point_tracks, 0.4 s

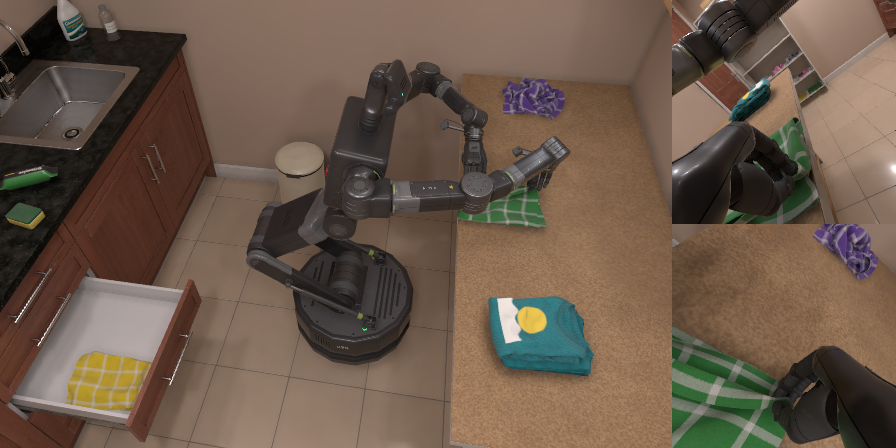R 663 -122 1759, -3 81 59, 25 -56 79, 0, tips 17 43 121, 21 57 124, 4 58 124, -13 55 122, -27 56 109. L 451 -148 1792, -1 88 48, 10 -48 87, 0, tips 15 -45 122, 21 -57 125, 4 -53 123, -12 -52 122, -28 -53 109. Base. Camera 2130, -3 -65 -76
0: (539.4, 155.8, 1.688)
1: (530.3, 188.6, 1.751)
2: (530.0, 185.6, 1.766)
3: (0.017, 0.043, 0.121)
4: (0.021, 0.057, 0.124)
5: (0.004, 0.058, 0.124)
6: (-0.013, 0.055, 0.122)
7: (-0.027, 0.056, 0.109)
10: (470.0, 147.5, 1.735)
11: (465.0, 179.1, 1.801)
12: (465.7, 181.5, 1.784)
13: (0.015, -0.045, 0.122)
14: (0.021, -0.057, 0.125)
15: (0.004, -0.053, 0.123)
16: (-0.012, -0.052, 0.122)
17: (-0.028, -0.053, 0.109)
base: (0.000, 0.000, 0.000)

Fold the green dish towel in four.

0: (540.2, 155.4, 1.693)
1: (531.2, 188.1, 1.755)
2: (530.9, 185.2, 1.771)
3: (0.016, 0.050, 0.118)
4: (0.020, 0.050, 0.122)
5: (0.004, 0.057, 0.123)
10: (467.8, 145.3, 1.752)
11: (463.1, 177.4, 1.813)
12: (463.8, 179.5, 1.796)
13: (0.017, -0.054, 0.119)
14: (0.020, -0.047, 0.122)
